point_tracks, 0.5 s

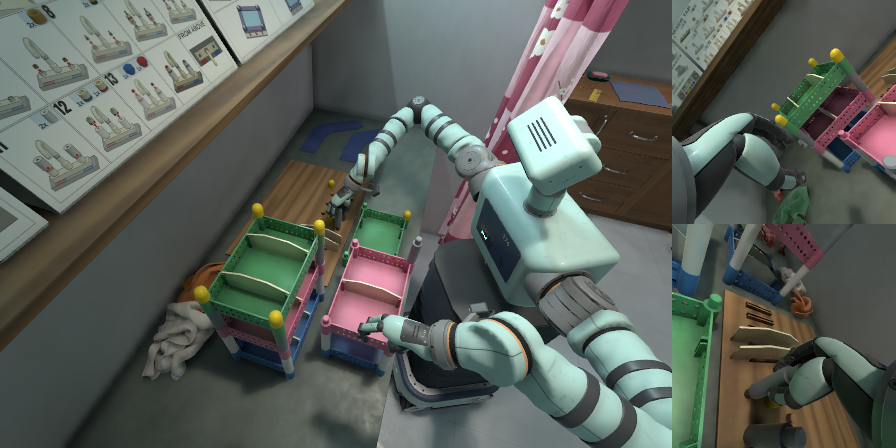R 10 -33 1137, -3 65 76, -89 32 -31, 18, tips 12 24 104, 20 54 105, 5 55 105. L 77 202 550, -31 56 77, 89 46 2, 38, tips 12 -14 104, 20 -65 105, 6 -65 105. Base. Camera 935, 3 -65 -76
0: (339.3, 189.0, 1.046)
1: (342.6, 212.0, 1.143)
2: (333.1, 215.4, 1.132)
3: (0.012, 0.024, 0.104)
4: (0.020, 0.054, 0.105)
5: (0.005, 0.055, 0.105)
10: (414.6, 317.4, 0.457)
11: (394.9, 348.4, 0.550)
12: (364.7, 332.8, 0.549)
13: (0.012, -0.014, 0.104)
14: (0.020, -0.065, 0.105)
15: (0.006, -0.065, 0.105)
base: (0.000, 0.000, 0.000)

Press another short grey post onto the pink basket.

0: (345.5, 178.5, 0.930)
1: (346.4, 205.8, 1.025)
2: (340.2, 208.0, 1.018)
3: (0.014, 0.038, 0.100)
4: (0.019, 0.046, 0.103)
5: (0.005, 0.050, 0.103)
10: (415.0, 317.6, 0.457)
11: (395.1, 348.6, 0.550)
12: (364.9, 332.9, 0.549)
13: (0.013, -0.014, 0.104)
